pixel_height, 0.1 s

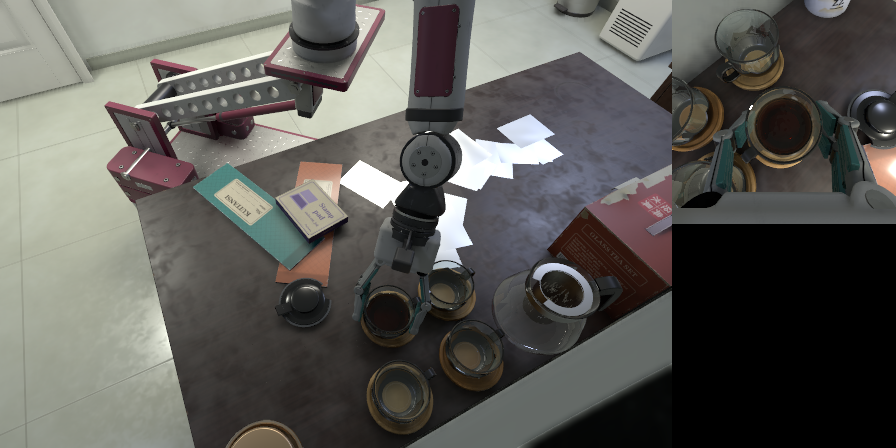R 81 569 222, -19 81 -56, -94 1 33, 74. Camera 608, 0 82 57, 100 0 0

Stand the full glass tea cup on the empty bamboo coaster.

R387314037500500500513
